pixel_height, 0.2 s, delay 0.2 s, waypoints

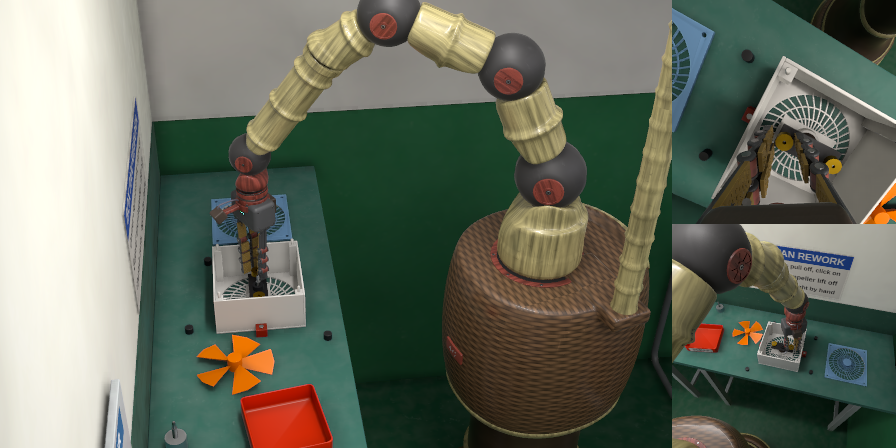R -166 1282 1621, 0 100 0, 61 0 -79, 29. Base. Camera 1344, 0 59 81, 100 0 0

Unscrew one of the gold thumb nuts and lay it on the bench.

R255266062500537500484 B500499500
